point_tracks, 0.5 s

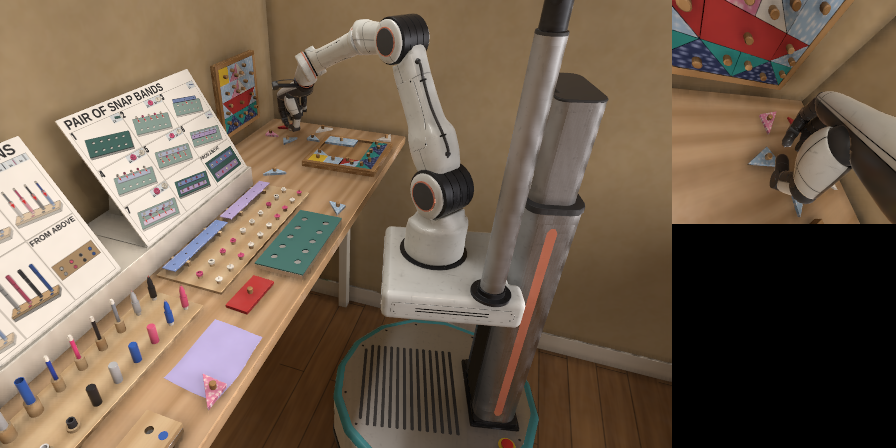R -161 -335 1627, -2 82 57, -46 -52 72, 5, tips 24 48 155, 25 86 157, 9 62 105, -14 58 94, -30 56 85. Base. Camera 640, 0 -84 -54
0: (287.7, 94.6, 1.558)
1: (290.5, 129.2, 1.618)
2: (287.7, 126.6, 1.636)
3: (0.024, 0.048, 0.155)
4: (0.025, 0.086, 0.157)
5: (0.009, 0.062, 0.105)
6: (-0.014, 0.058, 0.094)
7: (-0.030, 0.056, 0.085)
base: (0.000, 0.000, 0.000)

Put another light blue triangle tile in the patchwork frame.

0: (286.6, 102.0, 1.569)
1: (289.3, 136.1, 1.629)
2: (286.6, 133.5, 1.647)
4: (0.025, 0.085, 0.157)
5: (0.008, 0.061, 0.104)
7: (-0.031, 0.056, 0.084)
